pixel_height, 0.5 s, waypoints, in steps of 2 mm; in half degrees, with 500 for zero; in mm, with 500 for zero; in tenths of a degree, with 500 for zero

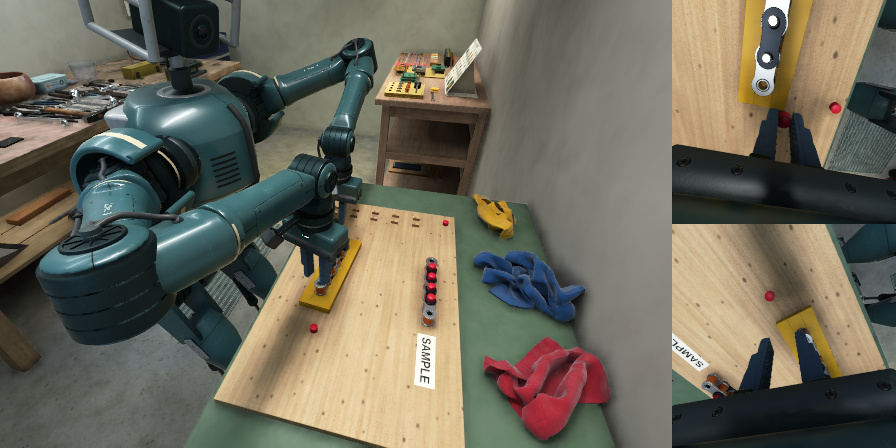R -32 459 465, 1 100 1, -82 0 58, 27. L 6 502 699, 0 100 0, -94 0 34, 15. Base. Camera 1444, 1 59 81, 100 -1 0

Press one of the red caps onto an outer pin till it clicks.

R312313457499522501500 L339230476500500500485 B500500500
